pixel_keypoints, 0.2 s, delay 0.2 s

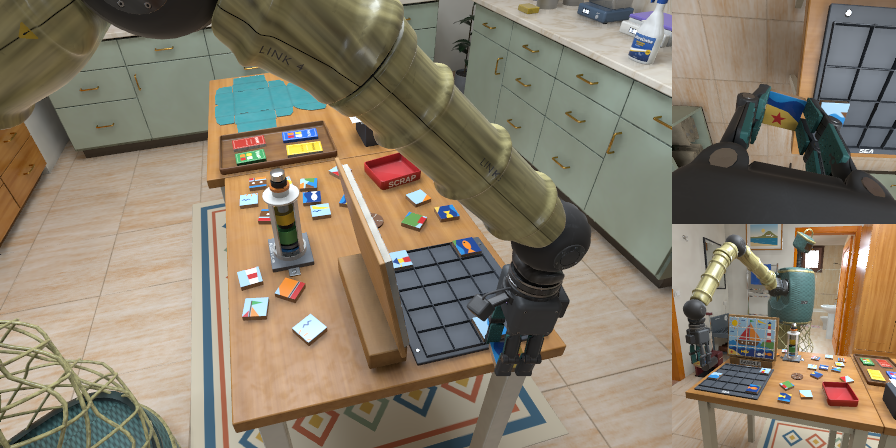R 263 191 660, 5 77 63, 2 -63 77, 45. Base. Camera 653, -6 -77 -63

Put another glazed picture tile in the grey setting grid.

R699547605689642606675608583 B500500500
